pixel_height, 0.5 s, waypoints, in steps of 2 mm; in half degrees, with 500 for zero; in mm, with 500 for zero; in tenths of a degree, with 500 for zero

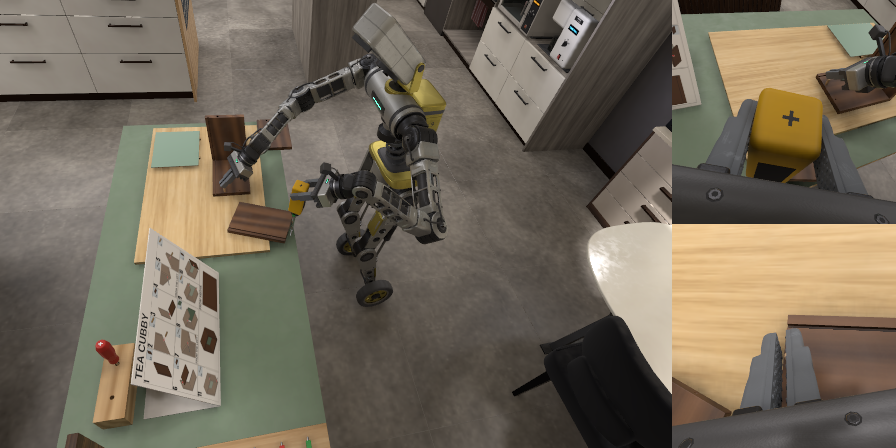R -305 1083 1051, -63 71 -31, -44 0 90, 6. L -22 841 808, -85 47 26, 29 0 96, 42. Base. Camera 2019, 8 77 63, 99 -11 0

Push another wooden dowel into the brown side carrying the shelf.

R223183465500501500495 L297190589500500500490 B500500500
